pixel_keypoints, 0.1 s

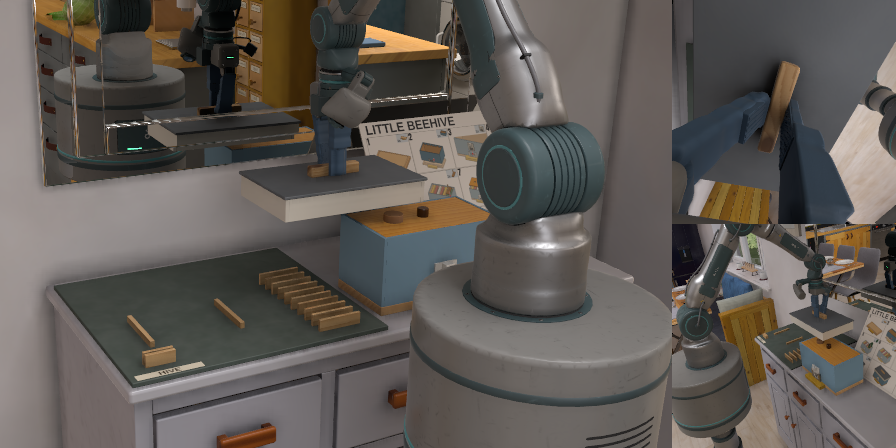R 0 -100 1808, -1 95 30, 51 27 -82, 17. Base. Camera 748, 3 -94 -33

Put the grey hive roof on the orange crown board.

R530316504525412502533417506 B500500500
